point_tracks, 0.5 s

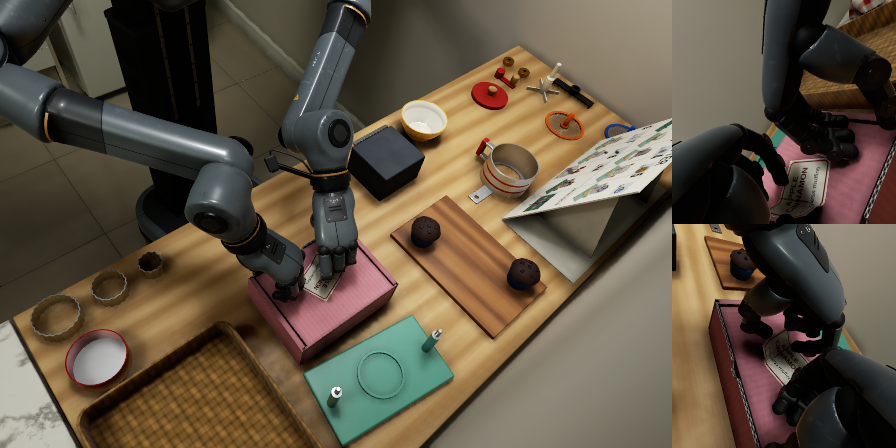R -109 83 809, -30 46 84, 93 35 14, 26, tips 17 26 124, 25 68 125, 6 68 124, -14 68 121. L -14 66 834, -1 64 77, -21 -75 62, 14, tips 17 -25 108, 26 -67 108, 6 -44 75, -13 -41 67. Base. Camera 819, 13 -55 -82
0: (285.3, 242.1, 0.709)
1: (256.9, 268.0, 0.806)
2: (282.8, 277.3, 0.813)
3: (0.017, 0.026, 0.124)
4: (0.025, 0.068, 0.125)
5: (0.006, 0.068, 0.124)
6: (-0.014, 0.068, 0.121)
10: (326.8, 215.7, 0.742)
11: (325.1, 253.4, 0.844)
12: (329.0, 269.2, 0.823)
13: (0.017, -0.025, 0.108)
14: (0.026, -0.067, 0.108)
15: (0.006, -0.044, 0.075)
16: (-0.013, -0.041, 0.067)
base: (0.000, 0.000, 0.000)

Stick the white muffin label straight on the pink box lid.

0: (285.7, 248.4, 0.719)
1: (253.3, 270.7, 0.815)
2: (285.1, 282.4, 0.824)
4: (0.026, 0.076, 0.126)
5: (0.006, 0.083, 0.128)
6: (-0.015, 0.068, 0.120)
10: (328.0, 218.4, 0.741)
11: (325.9, 255.7, 0.844)
12: (329.8, 271.4, 0.823)
13: (0.018, -0.025, 0.108)
15: (0.006, -0.044, 0.074)
16: (-0.013, -0.040, 0.066)
